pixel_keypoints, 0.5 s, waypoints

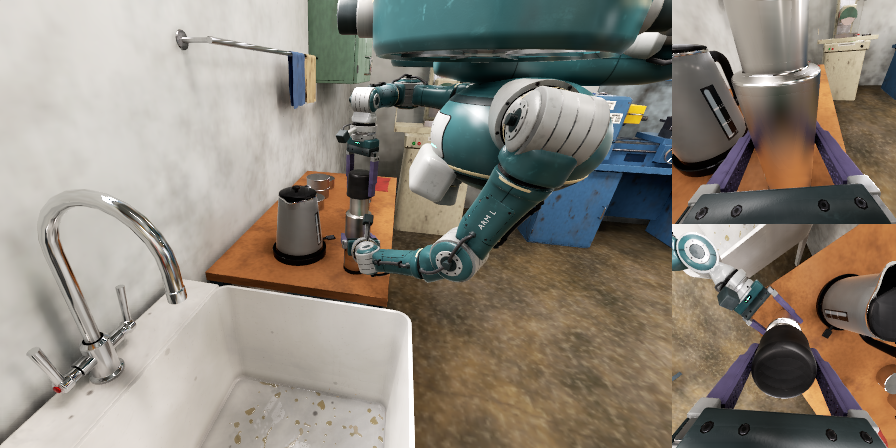R 68 -100 855, -2 89 45, -67 -34 66, 72. L 63 38 937, -7 -20 98, 100 -1 7, 72. Camera 1357, 2 -90 -44

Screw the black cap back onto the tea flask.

R526382500533452504513440497 L525534500533517500506517500
